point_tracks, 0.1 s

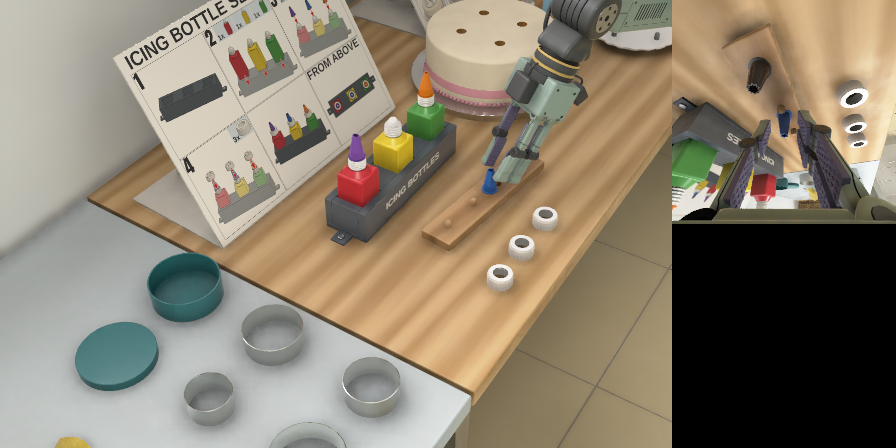R 240 -89 1303, -38 81 44, 45 58 -68, 34. Base. Camera 869, -5 -75 -66
0: (540.0, 88.5, 1.251)
1: (489.9, 151.6, 1.322)
2: (511.2, 171.3, 1.285)
base: (0.000, 0.000, 0.000)

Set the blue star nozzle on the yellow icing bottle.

0: (535.3, 98.3, 1.257)
1: (485.4, 160.4, 1.328)
2: (506.5, 180.4, 1.291)
